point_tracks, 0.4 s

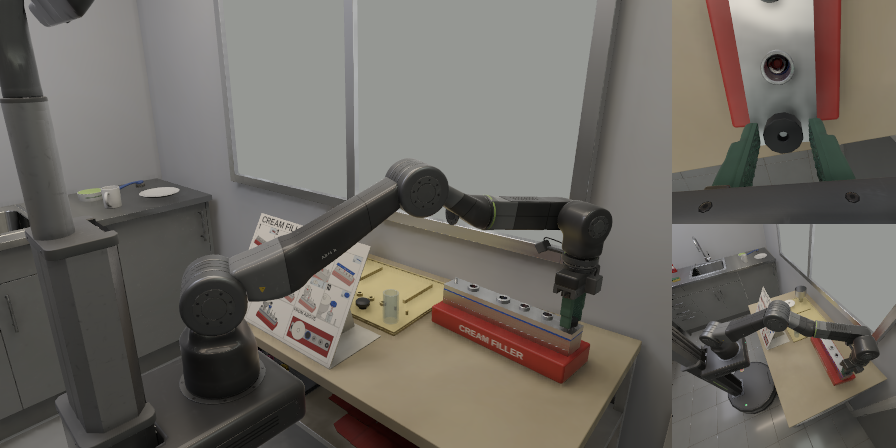R 519 208 1025, 2 95 32, 77 -22 60, 40. Base. Camera 665, -2 -95 -32
0: (577.7, 267.2, 0.987)
1: (563.5, 321.9, 1.007)
2: (576.2, 312.6, 1.043)
base: (0.000, 0.000, 0.000)

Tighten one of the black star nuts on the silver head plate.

0: (577.6, 267.4, 0.987)
1: (570.7, 319.6, 1.016)
2: (569.1, 315.1, 1.034)
